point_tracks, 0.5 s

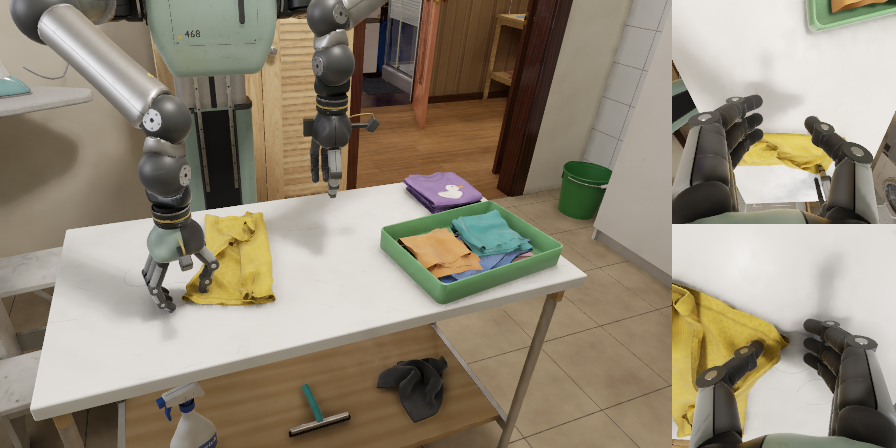R -271 120 861, -3 86 52, -86 24 -45, 46, tips 0 -33 145, 23 31 147, 0 31 147, -23 31 147. L -13 -86 978, -4 86 51, 19 51 -84, 48, tips 0 34 145, 23 -33 147, 0 -33 147, -23 -32 147. Base. Camera 1374, 3 -86 -51
0: (174.3, 233.1, 0.799)
1: (201.8, 284.3, 0.876)
2: (165.2, 295.5, 0.846)
3: (0.000, -0.033, 0.145)
4: (0.023, 0.031, 0.147)
5: (0.000, 0.031, 0.147)
6: (-0.023, 0.031, 0.147)
10: (330.4, 123.8, 0.917)
11: (331.6, 188.2, 0.950)
12: (325.5, 173.5, 1.007)
13: (0.000, 0.034, 0.145)
14: (0.023, -0.033, 0.147)
15: (0.000, -0.033, 0.147)
16: (-0.023, -0.032, 0.147)
base: (0.000, 0.000, 0.000)

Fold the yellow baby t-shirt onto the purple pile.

0: (174.9, 234.9, 0.802)
1: (201.5, 286.0, 0.878)
2: (166.5, 296.7, 0.849)
3: (0.000, -0.031, 0.145)
4: (0.023, 0.030, 0.147)
5: (0.000, 0.030, 0.147)
6: (-0.023, 0.030, 0.147)
10: (330.3, 123.8, 0.917)
11: (331.6, 188.2, 0.949)
12: (325.4, 173.4, 1.007)
